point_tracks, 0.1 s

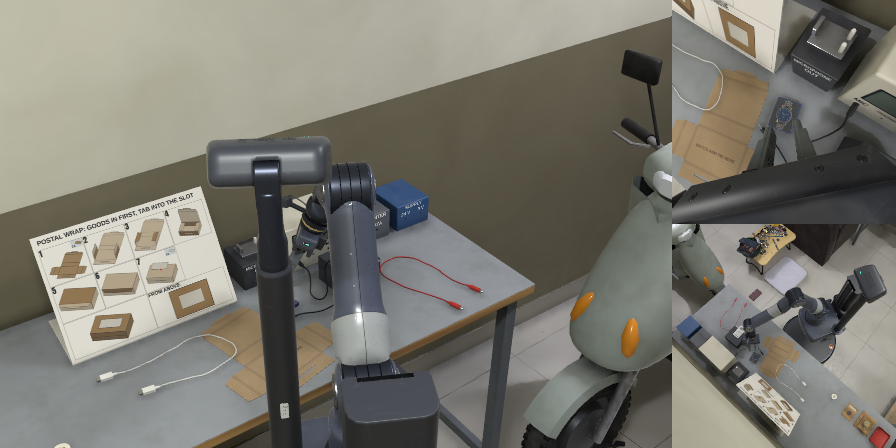R -107 94 1940, -43 73 53, 12 -53 84, 26. Base. Camera 1241, -2 -85 -53
0: (311.1, 225.5, 1.877)
1: (289.2, 267.4, 1.921)
2: (292.4, 256.4, 1.960)
base: (0.000, 0.000, 0.000)

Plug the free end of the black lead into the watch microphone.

0: (307.0, 240.4, 1.878)
1: (288.5, 285.5, 1.913)
2: (287.1, 274.2, 1.952)
